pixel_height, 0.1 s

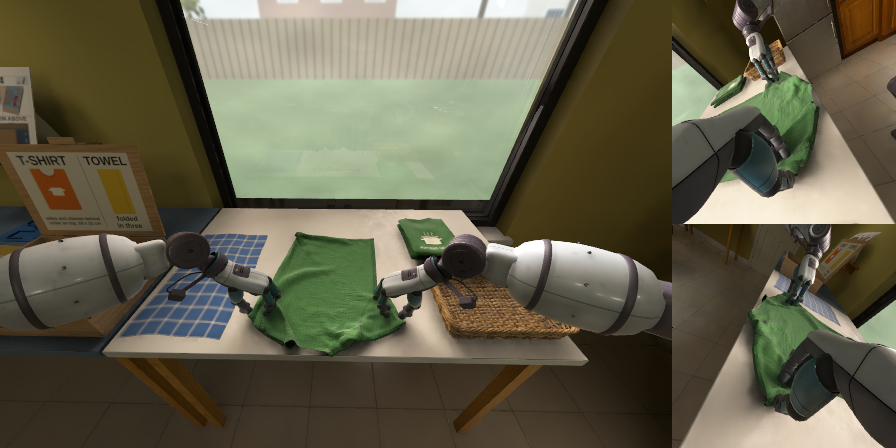R 163 558 372, -1 100 0, -97 -1 26, 21, tips 22 37 153, 30 78 155, 6 78 154. L -219 558 381, 1 100 -1, -99 0 -17, 23, tips 22 -36 153, 30 -79 155, 6 -81 154. Base. Head 0 35. Camera 581, 0 57 82, 100 0 0

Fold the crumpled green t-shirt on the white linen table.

R393311023500500500492t500504500i500495500m500495500 L257309021500500500492t500495500i500506500m500504501 B500500500
